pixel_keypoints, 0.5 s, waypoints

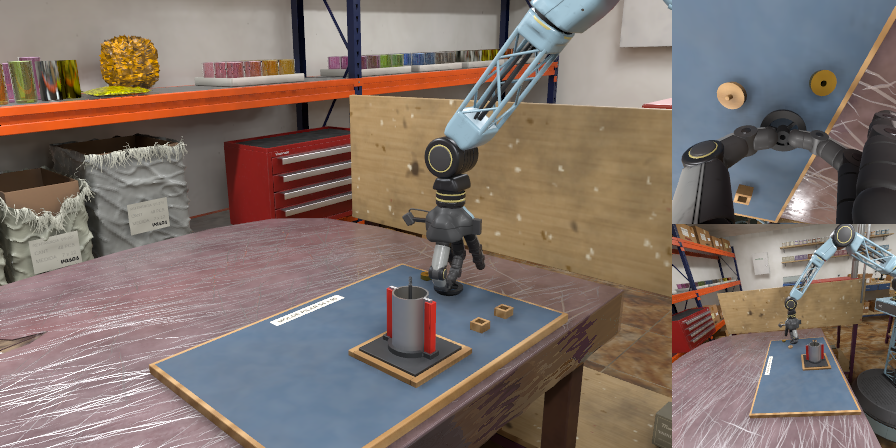R 240 129 1256, 3 96 28, 51 -26 82, 12, tips 0 -20 157, 30 118 163, 0 15 159, -30 121 160. Base. Camera 523, -3 -96 -29

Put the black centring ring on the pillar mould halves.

R609483462606569467608565460t500512493i500488508m500480488r500485511 B500500500
